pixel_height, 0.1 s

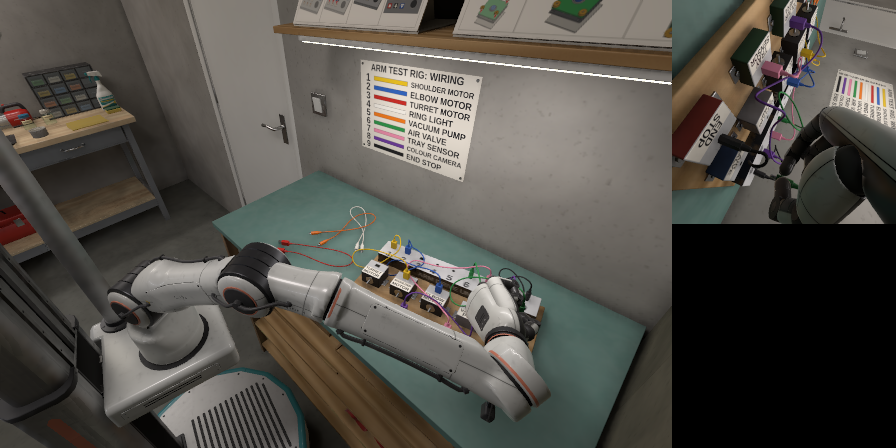R 360 614 463, 82 40 40, -45 4 89, 0, tips 24 52 156, 26 79 158, 9 64 89, -14 61 80, -31 59 73. Base. Camera 731, -4 60 80, 100 7 0

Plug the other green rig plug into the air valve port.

R514314148499500508500t501507496i501494496m500500500r500500500l500501500 B500500500
